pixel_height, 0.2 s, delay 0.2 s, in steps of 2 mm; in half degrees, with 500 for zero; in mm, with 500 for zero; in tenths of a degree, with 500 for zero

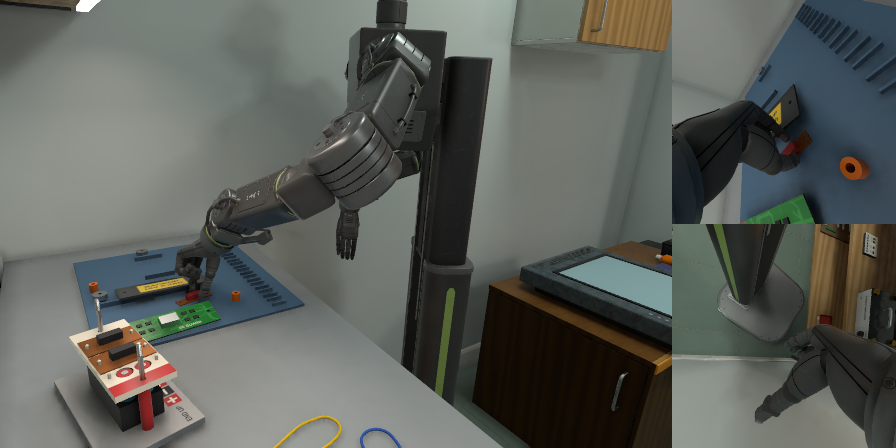R 64 481 1300, 1 80 60, -6 60 -80, 81, tips 13 -10 103, 18 89 104, 3 90 105, -11 90 102, -24 88 86. L -254 400 798, -19 97 -17, 71 1 -70, 11, tips 13 -23 105, 13 -56 106, 6 -36 62, -8 -34 55, -18 -33 50. Base. Camera 1285, 1 31 95, 100 -3 0

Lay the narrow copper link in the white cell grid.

R351242402500500500500t500500500 L197290440500500500496t500495500i500505500m500500500r500500500l500500500 B500500500
